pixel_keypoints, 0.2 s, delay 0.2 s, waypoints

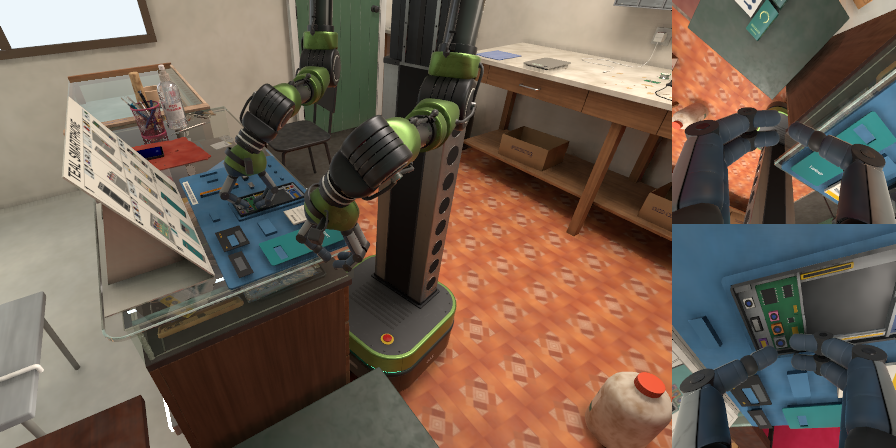R -197 -39 880, 1 86 50, 92 -20 33, 12, tips 0 -15 130, 12 14 131, -12 14 130. L -4 68 663, 3 81 59, -92 -21 32, 8, tips 0 13 129, 12 -12 131, -12 -11 131. Base. Camera 501, -3 -81 -59

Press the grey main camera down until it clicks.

R406406494411477506425466514t500500500i500499500m500499500 L494472500488553501505559498t500500500i500500500m500500500 B500500500
